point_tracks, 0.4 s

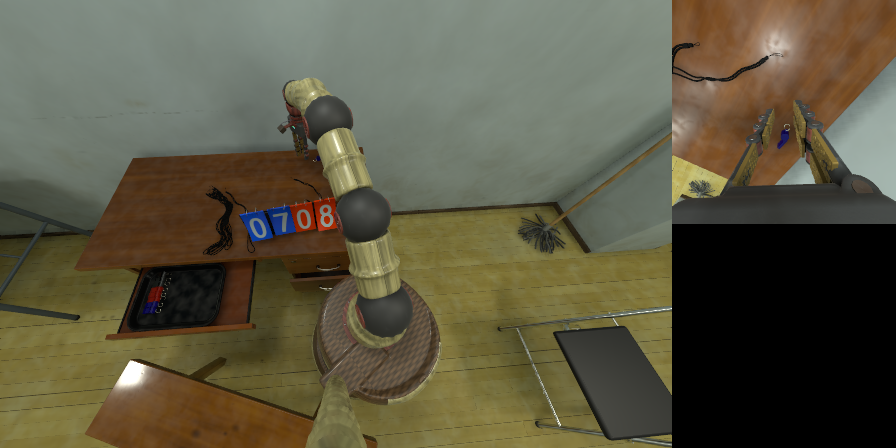R -153 -332 1051, -1 52 86, -65 -65 39, 31. Base. Camera 938, 0 -50 -86
0: (299.0, 130.0, 0.948)
1: (305.7, 155.2, 1.041)
2: (299.2, 149.4, 1.061)
base: (0.000, 0.000, 0.000)

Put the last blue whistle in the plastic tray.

0: (319.8, 124.5, 0.989)
1: (321.4, 150.0, 1.079)
2: (321.0, 142.8, 1.105)
